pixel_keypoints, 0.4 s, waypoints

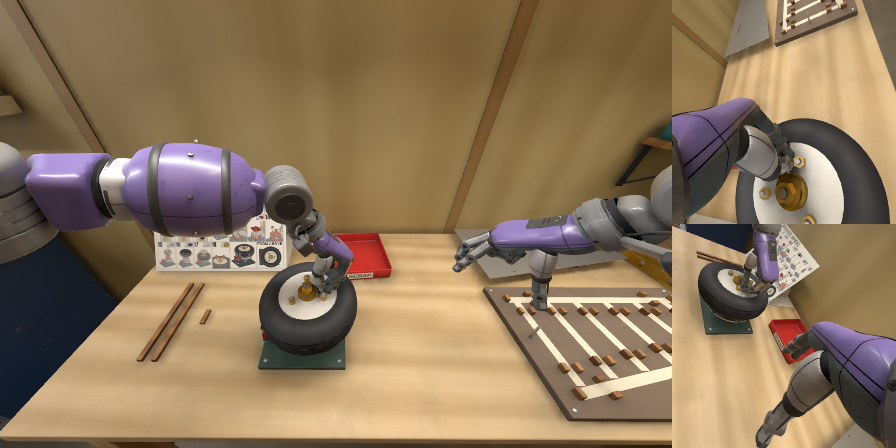R 266 96 371, 0 82 57, -71 -40 58, 96, tips 15 -12 123, 23 106 124, 6 106 125, -10 40 66. L -21 129 459, -23 86 45, -85 4 -52, 0, tips 15 -42 123, 21 -53 125, 6 -48 123, -10 -43 56. Base. Head 0 34. Camera 1359, 0 -83 -57

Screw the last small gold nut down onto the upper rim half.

R694496500t500500500i500500500m501500500r500500500 L503519501480594490497590512t500514501i501485501m500487501r500502505
